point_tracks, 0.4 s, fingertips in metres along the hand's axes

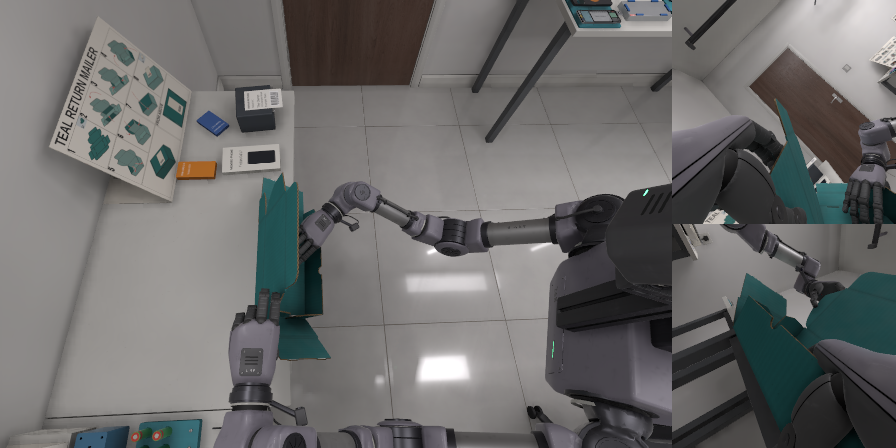R -111 84 926, -73 58 35, -14 37 -92, 96, tips 16 -8 123, 26 105 124, 5 106 125, -16 107 122, -39 101 104. L -125 164 627, -11 -34 93, -12 94 33, 45, tips 15 -16 124, 23 -77 125, 5 -77 126, -11 -40 66, -27 -38 60. Base. Camera 1667, 3 -40 -91
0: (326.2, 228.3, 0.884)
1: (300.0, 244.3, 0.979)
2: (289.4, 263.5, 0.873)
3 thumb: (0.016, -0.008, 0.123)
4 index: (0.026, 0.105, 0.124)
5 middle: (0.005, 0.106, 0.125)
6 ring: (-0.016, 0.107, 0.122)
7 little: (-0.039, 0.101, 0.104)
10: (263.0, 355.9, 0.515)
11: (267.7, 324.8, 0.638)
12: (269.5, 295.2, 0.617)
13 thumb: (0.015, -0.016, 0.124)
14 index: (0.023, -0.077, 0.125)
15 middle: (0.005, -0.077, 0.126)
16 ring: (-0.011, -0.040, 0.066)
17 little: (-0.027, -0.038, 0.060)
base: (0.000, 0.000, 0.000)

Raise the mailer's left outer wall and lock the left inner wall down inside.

0: (323.2, 229.9, 0.892)
1: (298.1, 247.5, 0.983)
2: (288.2, 264.5, 0.888)
3 thumb: (0.015, -0.008, 0.123)
4 index: (0.026, 0.106, 0.124)
5 middle: (0.005, 0.091, 0.128)
6 ring: (-0.016, 0.106, 0.122)
7 little: (-0.040, 0.102, 0.103)
10: (272.9, 357.5, 0.515)
11: (274.0, 326.3, 0.637)
12: (266.7, 298.2, 0.614)
13 thumb: (0.015, -0.019, 0.124)
14 index: (0.023, -0.077, 0.126)
